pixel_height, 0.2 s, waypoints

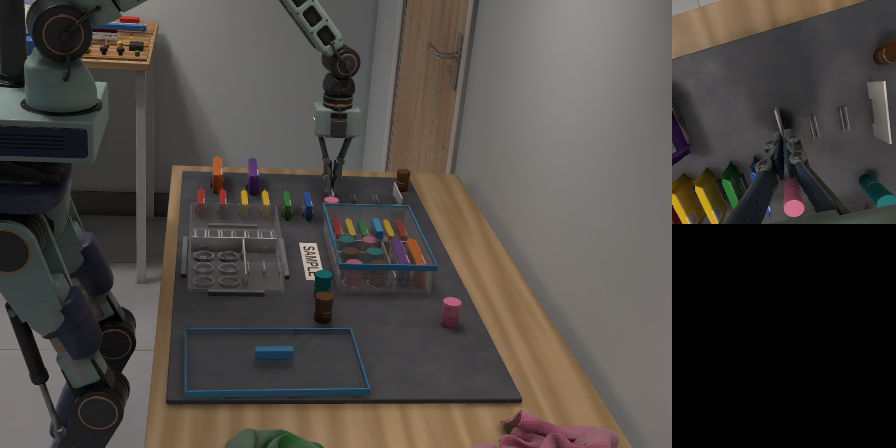R 53 773 1953, 1 100 -1, 99 -1 12, 2. Base. Camera 822, 3 41 91, 100 -8 0

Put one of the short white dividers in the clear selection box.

R332173075500499500498 B500500500
